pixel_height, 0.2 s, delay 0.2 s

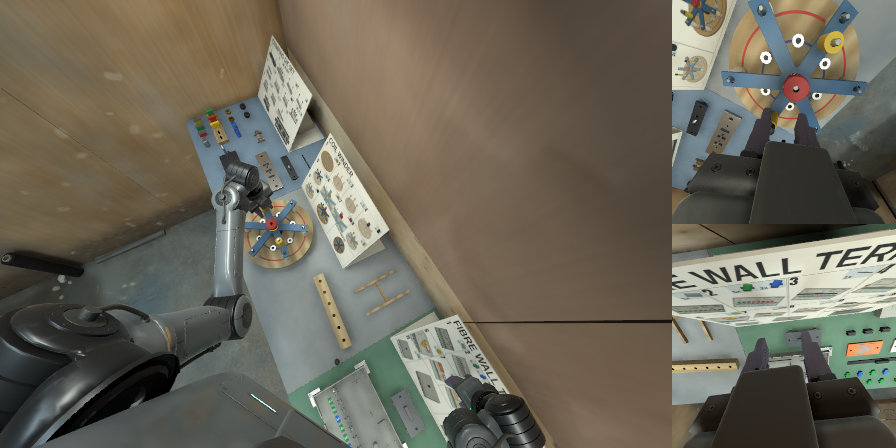R 313 741 -161, 0 100 0, 52 0 -86, 46. L -250 772 369, 0 100 0, -64 0 -77, 34. Base. Head 29 68. Camera 968, 0 93 38, 100 0 0

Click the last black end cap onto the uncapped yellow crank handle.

R458391227 L275233185500500500500 E499500
